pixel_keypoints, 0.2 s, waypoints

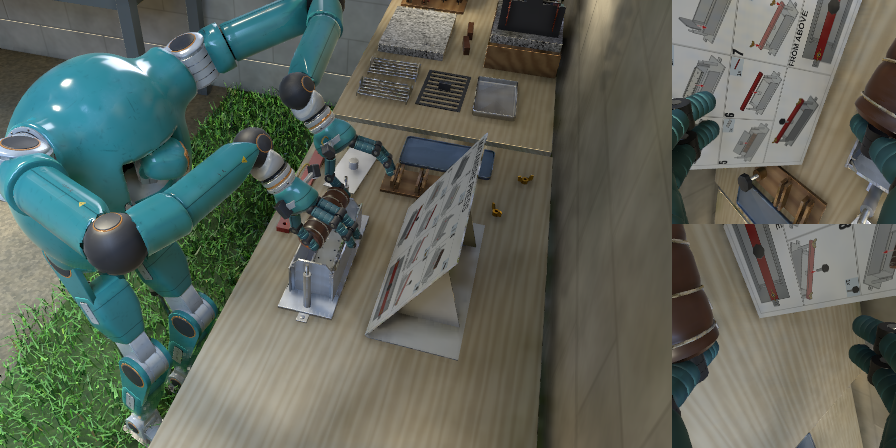R -9 31 1245, 59 71 39, 66 -14 -74, 97, tips 0 -58 146, 12 57 147, -12 57 147. L 64 -91 1363, 60 73 33, -78 44 44, 97, tips 0 58 146, 12 -56 147, -12 -56 147. Base. Camera 1066, 3 -74 -67

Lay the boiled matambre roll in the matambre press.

R464446533481517534523504534t500499499i500500500m500500500 L497364528508449528553405531t500501499i500500500m500500500 B500500500
